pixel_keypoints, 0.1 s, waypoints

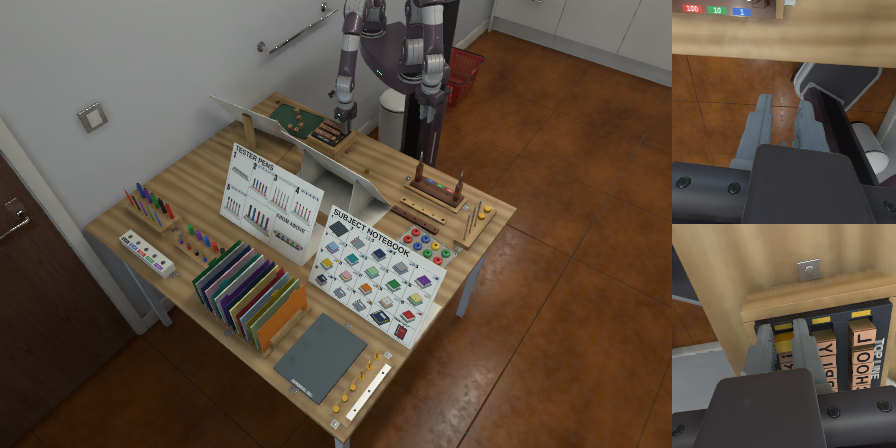R 44 -406 2061, 4 64 77, -63 61 -48, 18. L 342 -403 1813, 4 63 77, -70 -54 48, 23. Base. Camera 1420, -3 -64 -77

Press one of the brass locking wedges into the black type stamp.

R509325502511357500507361503 L593299500 B500500500
